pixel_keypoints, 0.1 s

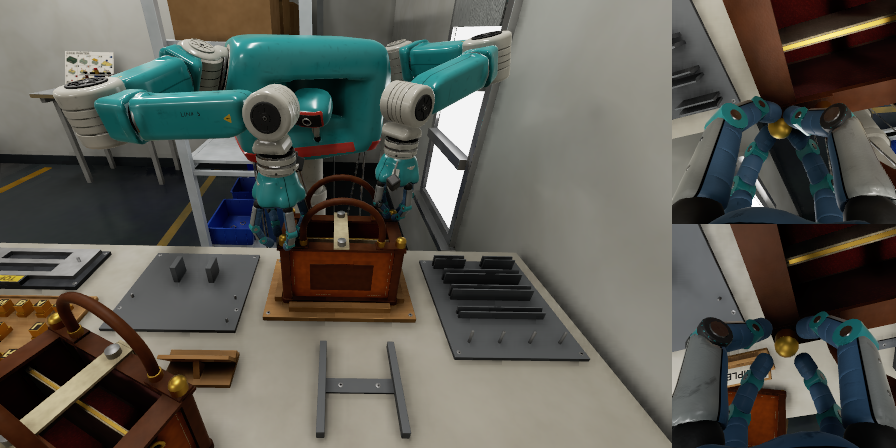R -95 23 554, -3 85 53, 50 47 -73, 30, tips 0 -22 123, 22 0 123, 0 22 123, -22 0 123. L 113 -22 642, -3 84 53, -86 25 -44, 11, tips 0 9 121, 12 0 122, 0 -16 123, -11 0 122. Base. Camera 1306, 3 -85 -53

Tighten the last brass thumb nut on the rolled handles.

R441424501441507504452530497t500499499i500500500m500500500r500500500 L563397498551482503559479495t500487491i479499485m500523485r520499485 B500500500
